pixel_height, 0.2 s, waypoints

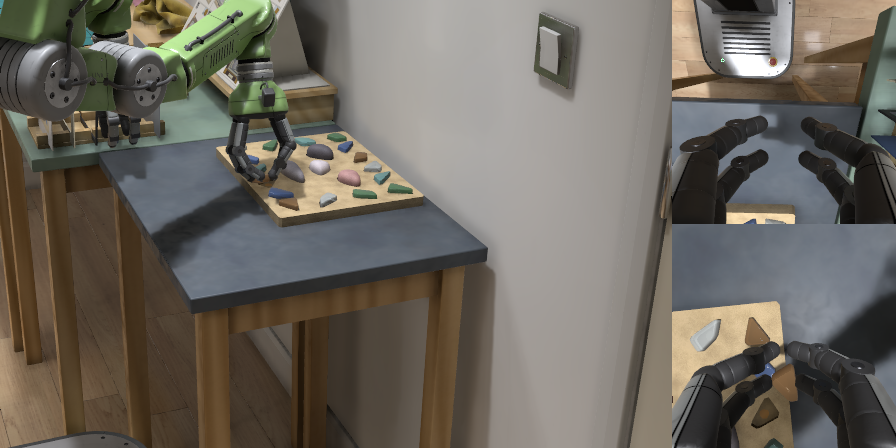R -101 692 1693, 10 95 -30, -95 0 -32, 5, tips 18 -11 144, 18 11 144, -18 18 146, -18 -19 147. L -360 682 1835, 3 100 1, -40 0 92, 30, tips 18 23 147, 18 -23 146, -18 -23 147, -18 23 146. Base. Camera 757, 1 42 91, 100 -2 0

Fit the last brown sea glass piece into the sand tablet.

R273171067482462489500t500500500i500500500m500491497r500509497 L118133075500500500499t500500499i500500500m500501500r500500500 B500500500
